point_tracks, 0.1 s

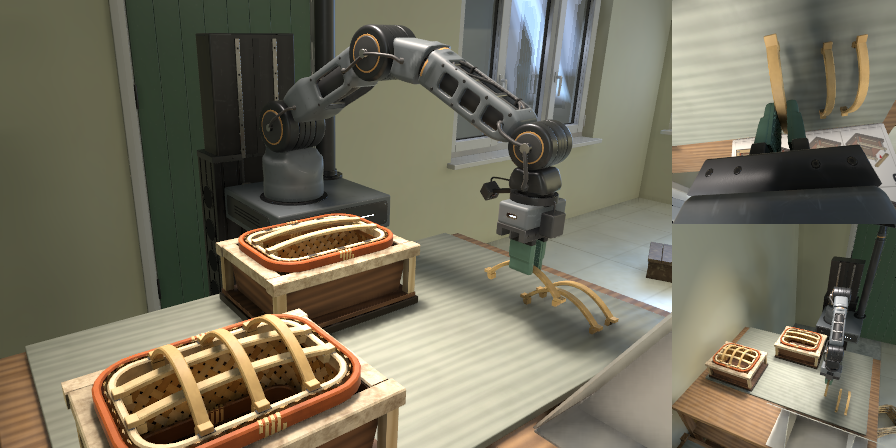R 301 61 860, 0 95 32, 82 -18 54, 11. Base. Camera 455, 0 -95 -32
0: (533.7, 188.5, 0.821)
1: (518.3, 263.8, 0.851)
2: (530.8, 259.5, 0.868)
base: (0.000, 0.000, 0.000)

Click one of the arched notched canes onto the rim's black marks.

0: (504.9, 166.9, 0.822)
1: (492.6, 242.0, 0.856)
2: (500.9, 239.5, 0.866)
